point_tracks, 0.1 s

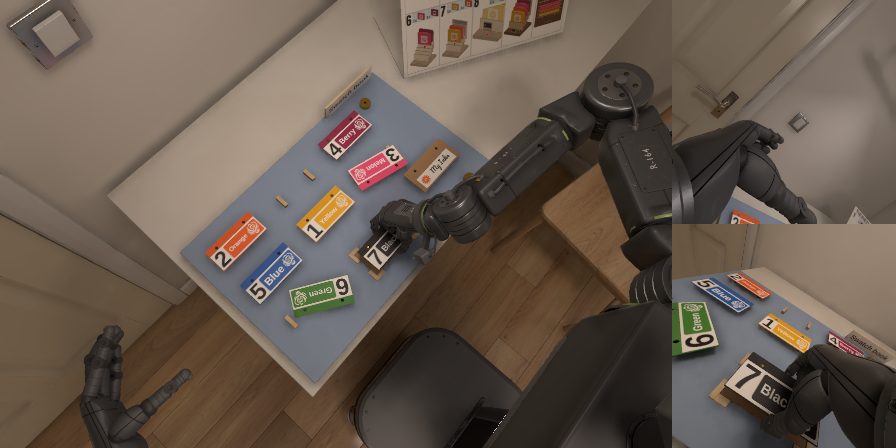R 99 29 867, -9 54 84, -74 -60 30, 32, tips 12 7 104, 12 68 105, 5 36 61, -8 34 54, -18 33 49. L -212 147 502, 46 -83 30, 89 44 -13, 81, tips 13 10 103, 18 -89 104, 3 -89 105, -11 -90 102, -24 -88 86. Camera 868, 3 -33 -94
0: (399.8, 202.4, 0.767)
1: (397.1, 246.5, 0.860)
2: (375.9, 230.0, 0.875)
3: (0.012, 0.007, 0.104)
4: (0.012, 0.068, 0.105)
5: (0.005, 0.036, 0.061)
6: (-0.008, 0.034, 0.054)
7: (-0.018, 0.033, 0.049)
10: (76.4, 461.9, 0.466)
11: (182.7, 376.9, 0.495)
12: (107.7, 333.3, 0.508)
13: (0.013, 0.010, 0.103)
14: (0.018, -0.089, 0.104)
15: (0.003, -0.089, 0.105)
16: (-0.011, -0.090, 0.102)
17: (-0.024, -0.088, 0.086)

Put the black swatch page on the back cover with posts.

0: (399.6, 203.4, 0.771)
1: (396.5, 246.9, 0.864)
2: (376.3, 231.0, 0.879)
3: (0.012, 0.008, 0.104)
4: (0.012, 0.066, 0.105)
6: (-0.008, 0.034, 0.053)
10: (76.4, 461.9, 0.466)
11: (182.8, 376.9, 0.495)
12: (107.7, 333.3, 0.508)
